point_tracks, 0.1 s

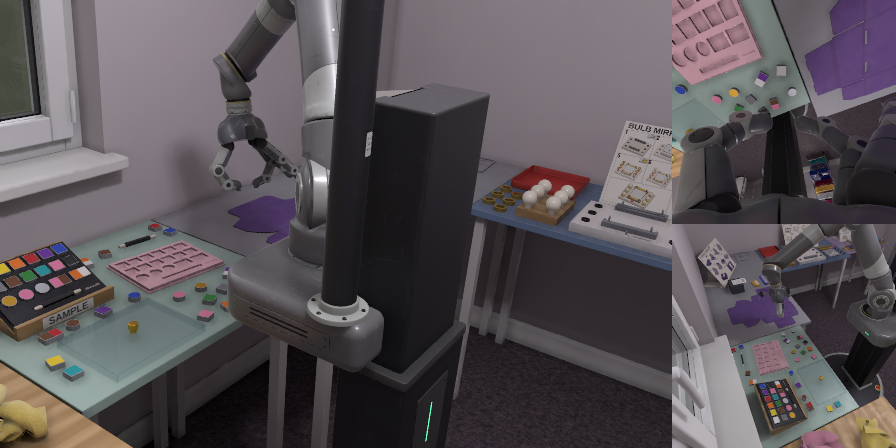R -210 -87 1585, 6 96 27, 89 -18 43, 27, tips 0 -26 158, 30 124 157, 0 24 160, -30 124 157. Base. Camera 756, 7 -92 -39
0: (241.2, 136.0, 1.552)
1: (236.9, 187.9, 1.575)
2: (255.5, 184.9, 1.595)
3: (0.000, -0.026, 0.158)
4: (0.030, 0.124, 0.157)
5: (0.000, 0.024, 0.160)
6: (-0.030, 0.124, 0.157)
base: (0.000, 0.000, 0.000)

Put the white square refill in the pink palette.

0: (241.0, 144.4, 1.560)
1: (236.7, 196.0, 1.582)
2: (255.3, 192.8, 1.603)
